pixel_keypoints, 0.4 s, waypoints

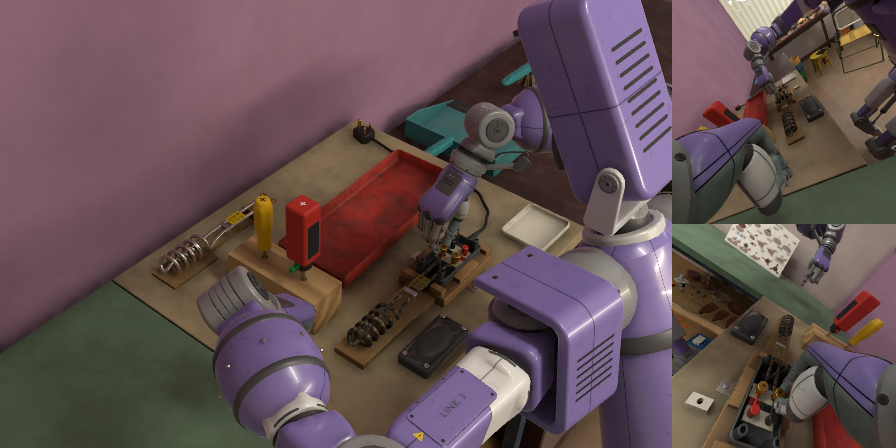R 186 35 1557, -2 77 64, -74 42 -52, 0, tips 15 38 123, 16 61 125, 6 44 72, -10 40 63. L -60 191 1242, -2 77 64, -49 55 -68, 0, tips 21 -44 80, 17 -46 124, 6 -44 75, -10 -40 66. Base. Camera 1926, 2 -77 -64

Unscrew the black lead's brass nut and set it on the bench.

R612449498604525500607536496t501512496i503486495m500500495r500500497 L456611500452710500460696500t500500499i499499501m500500501r500500501 B500500500
